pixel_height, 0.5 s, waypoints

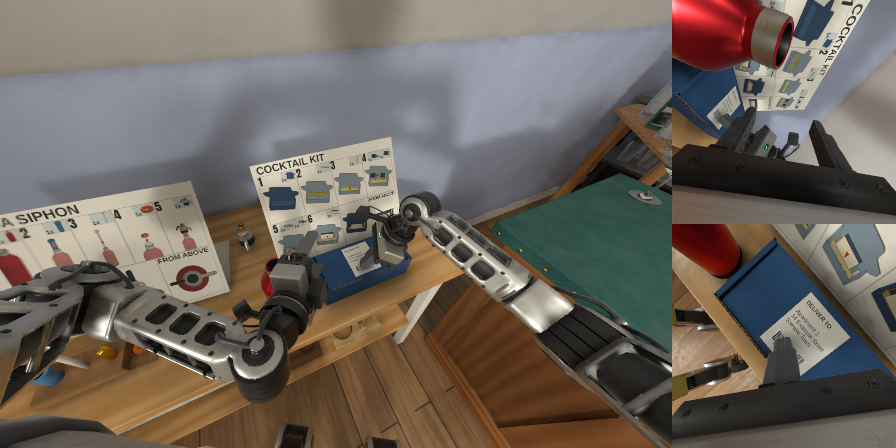R 75 479 329, -42 91 3, 7 0 100, 0. L -43 354 263, 21 23 95, -8 -96 25, 70. Base. Camera 569, 0 72 70, 100 0 0

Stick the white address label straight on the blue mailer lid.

R364263081500501501500 L313252214500500500500 B500500500
